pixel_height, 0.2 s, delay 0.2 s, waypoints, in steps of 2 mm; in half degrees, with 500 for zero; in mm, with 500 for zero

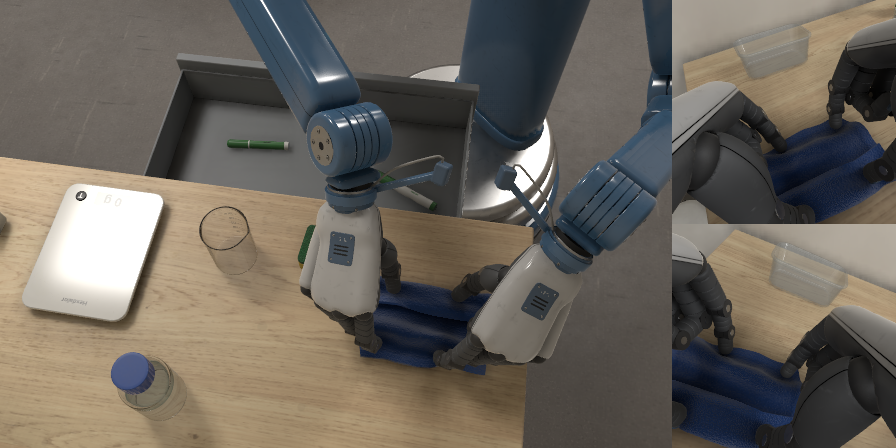R 18 890 315, 25 97 -6, -33 2 -94, 43, tips 21 22 176, 22 111 178, 9 62 102, -14 57 91, -30 56 81. L 117 889 293, -41 90 16, 34 -1 94, 50, tips 22 -16 177, 22 -114 179, 9 -62 102, -14 -57 91, -30 -56 82. Camera 1816, -5 89 46, 100 5 0

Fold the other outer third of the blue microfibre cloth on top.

R382309470501499499463t502532494i503470494m500500495r500500496l501500498 L454323470501500499455t502464493i503534493m500500495r500500496l501499496
